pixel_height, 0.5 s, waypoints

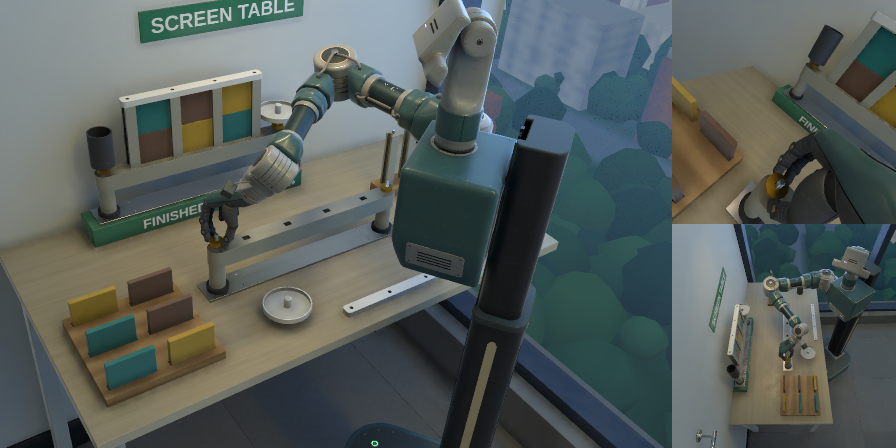R -177 937 1230, -12 98 -16, -79 1 61, 22, tips 14 26 125, 24 64 126, 6 62 125, -10 43 56, -22 42 51. Base. Camera 1073, 4 58 81, 100 -7 0

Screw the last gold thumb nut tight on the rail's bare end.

R210240137518500487513t501493500i500507500m500509500r500498503l500500502 B500500500
